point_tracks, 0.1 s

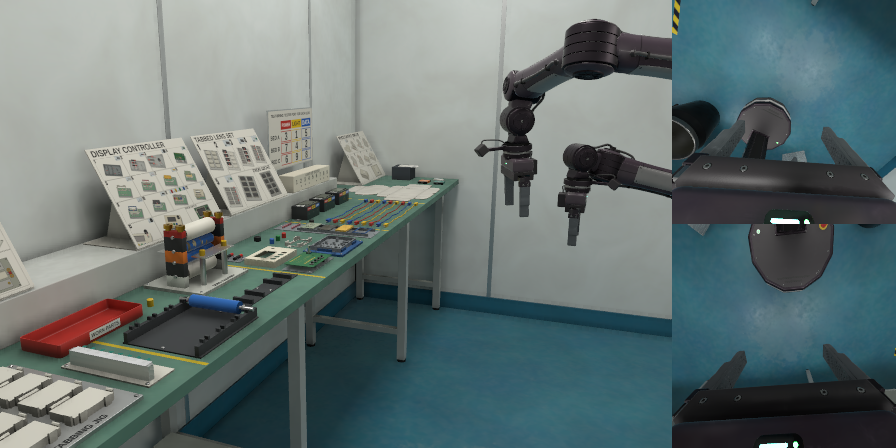R 628 31 1568, 1 97 23, -42 21 -89, 110. L 440 -44 1446, 7 96 26, 0 -26 97, 110. Base. Camera 525, -1 -97 -22
0: (576.2, 190.0, 1.541)
1: (573.9, 229.4, 1.626)
2: (570.8, 240.6, 1.511)
10: (515.7, 156.1, 1.415)
11: (507.9, 199.0, 1.509)
12: (523.7, 211.4, 1.384)
base: (0.000, 0.000, 0.000)

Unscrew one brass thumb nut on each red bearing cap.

0: (576.2, 190.1, 1.541)
1: (573.9, 229.5, 1.626)
2: (570.9, 240.7, 1.510)
10: (513.0, 153.8, 1.412)
11: (504.5, 197.9, 1.504)
12: (518.7, 208.9, 1.378)
